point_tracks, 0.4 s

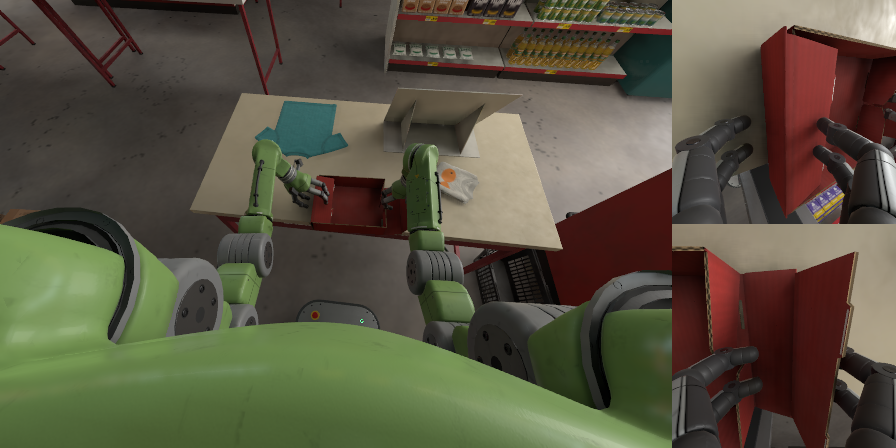R 233 -70 836, 1 42 91, 100 4 -3, 49, tips 18 -32 130, 18 33 131, -18 33 131, -18 -31 130. L -74 -91 836, 50 42 76, 86 -12 -49, 73, tips 18 44 147, 18 -45 146, -18 -45 147, -18 43 146. Base. Camera 768, 0 -42 -91
0: (406.2, 186.0, 0.727)
1: (388.0, 204.0, 0.837)
2: (406.7, 204.7, 0.835)
3: (0.018, -0.032, 0.130)
4: (0.018, 0.033, 0.131)
5: (-0.018, 0.033, 0.131)
6: (-0.018, -0.031, 0.130)
10: (294.7, 180.5, 0.745)
11: (325.5, 196.3, 0.813)
12: (305.2, 200.7, 0.859)
13: (0.018, 0.044, 0.147)
14: (0.018, -0.045, 0.146)
15: (-0.018, -0.045, 0.147)
16: (-0.018, 0.043, 0.146)
base: (0.000, 0.000, 0.000)

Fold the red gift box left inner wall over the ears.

0: (395.5, 183.5, 0.719)
1: (384.0, 202.8, 0.831)
2: (402.8, 202.0, 0.819)
4: (0.018, 0.031, 0.130)
5: (-0.018, 0.032, 0.130)
6: (-0.018, -0.040, 0.132)
10: (296.0, 182.9, 0.752)
11: (325.7, 198.8, 0.823)
12: (305.1, 202.6, 0.867)
13: (0.019, 0.044, 0.147)
16: (-0.018, 0.026, 0.146)
